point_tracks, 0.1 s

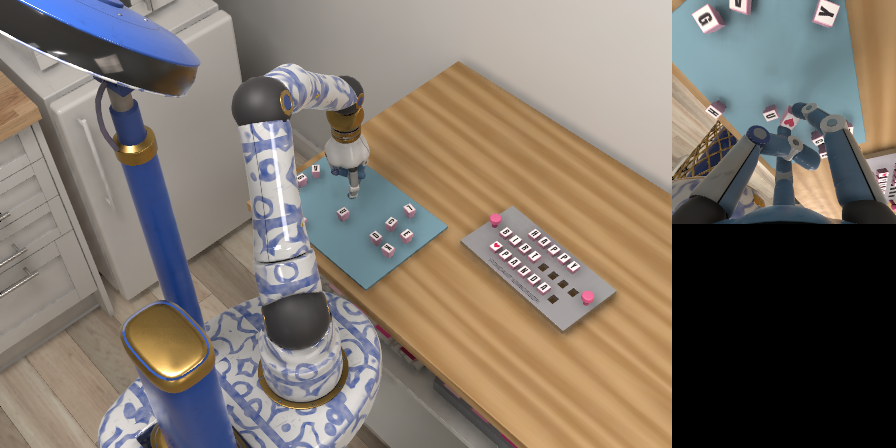R 27 -82 1942, 4 65 76, 97 16 -19, 29, tips 0 29 102, 17 9 151, -17 10 151. Base. Camera 1513, -5 -64 -76
0: (345.8, 143.4, 1.851)
1: (336.6, 182.2, 1.947)
2: (359.1, 185.8, 1.937)
3: (0.000, 0.029, 0.102)
4: (0.017, 0.009, 0.151)
5: (-0.017, 0.010, 0.151)
base: (0.000, 0.000, 0.000)

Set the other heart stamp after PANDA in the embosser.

0: (371.9, 154.5, 1.828)
1: (364.4, 196.0, 1.918)
2: (380.5, 194.8, 1.918)
3: (0.000, 0.028, 0.102)
4: (0.009, 0.009, 0.148)
5: (-0.008, 0.009, 0.148)
